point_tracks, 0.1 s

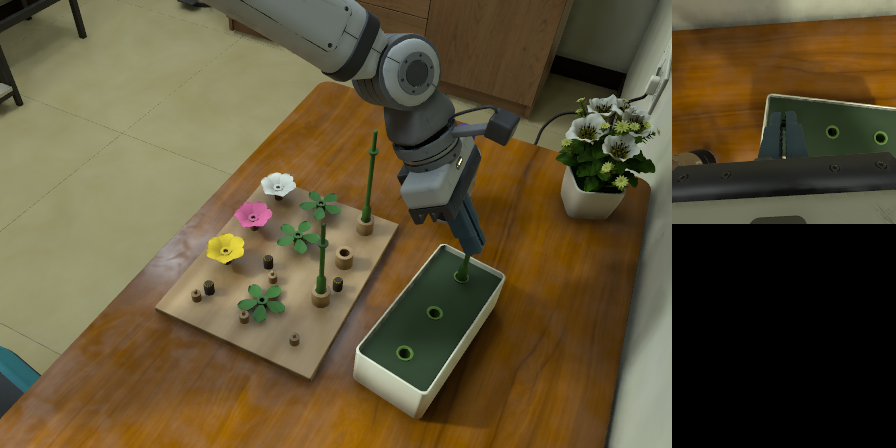R 158 19 698, 45 76 48, -41 65 -64, 4. Camera 631, 4 -69 -72
0: (433.0, 155.2, 0.641)
1: (474.1, 232.3, 0.705)
2: (468.7, 245.9, 0.690)

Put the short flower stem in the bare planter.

0: (434.5, 147.1, 0.632)
1: (480.2, 214.8, 0.710)
2: (465.7, 251.4, 0.669)
